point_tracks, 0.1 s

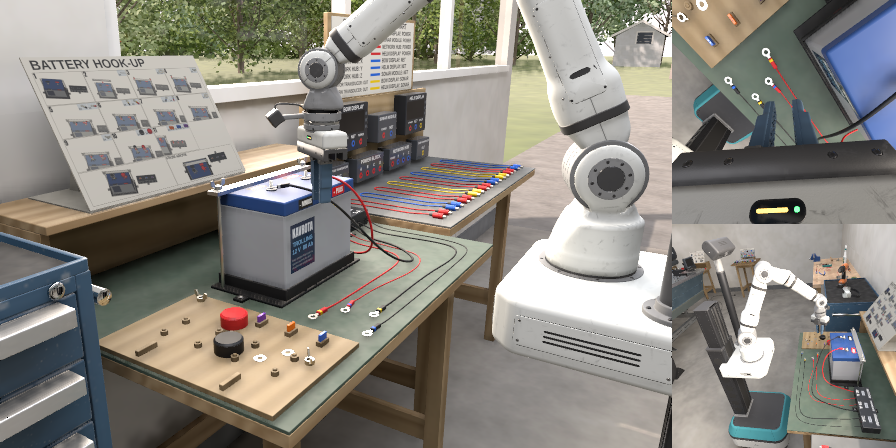R -27 -54 1055, -1 95 30, -47 -27 84, 18. Base. Camera 487, 1 -96 -30
0: (320.5, 128.3, 1.019)
1: (324.8, 196.0, 1.039)
2: (315.7, 191.4, 1.071)
base: (0.000, 0.000, 0.000)

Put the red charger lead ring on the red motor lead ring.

0: (325.3, 168.0, 1.029)
1: (331.1, 234.1, 1.051)
2: (318.4, 229.0, 1.079)
